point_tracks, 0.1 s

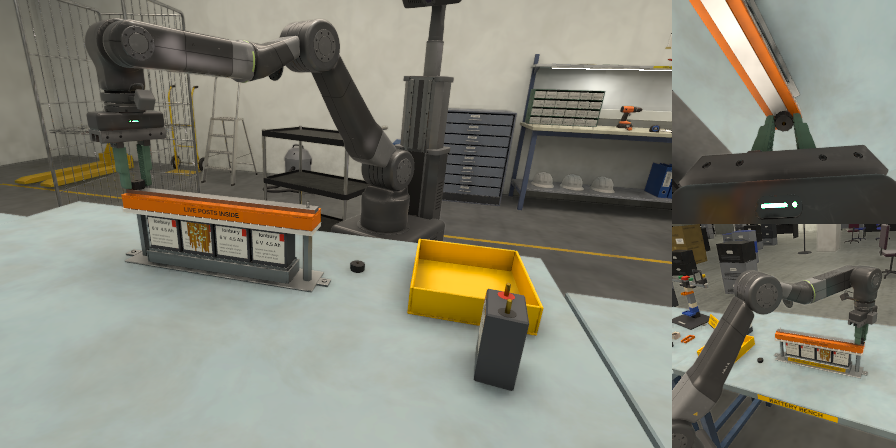R -366 -80 697, -3 94 34, -61 25 -75, 26. Base. Camera 321, 3 -94 -33
0: (125.2, 111.1, 0.656)
1: (147.5, 177.2, 0.714)
2: (122.2, 181.3, 0.679)
base: (0.000, 0.000, 0.000)

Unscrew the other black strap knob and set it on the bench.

0: (125.3, 111.0, 0.656)
1: (141.8, 177.0, 0.714)
2: (128.5, 181.4, 0.680)
